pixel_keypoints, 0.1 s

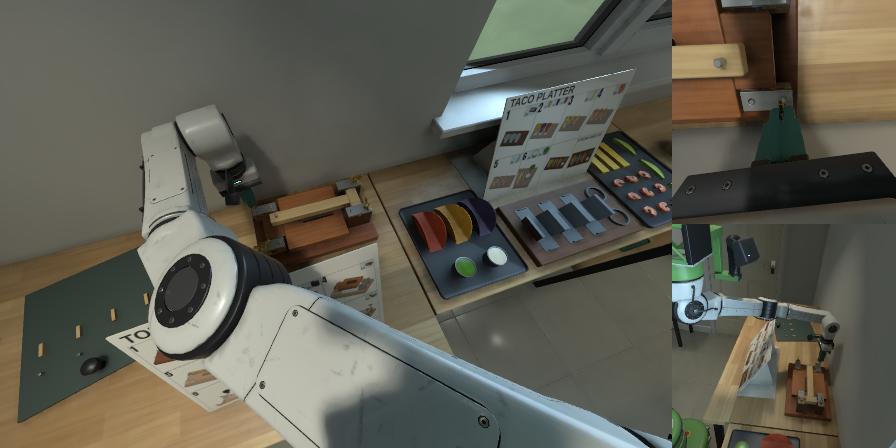R -230 -64 604, 0 46 89, -90 38 -20, 3. Base. Head -17 63. Camera 620, 0 -45 -89

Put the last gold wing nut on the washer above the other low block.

R397423497419465496413467499 B500500500 E500500
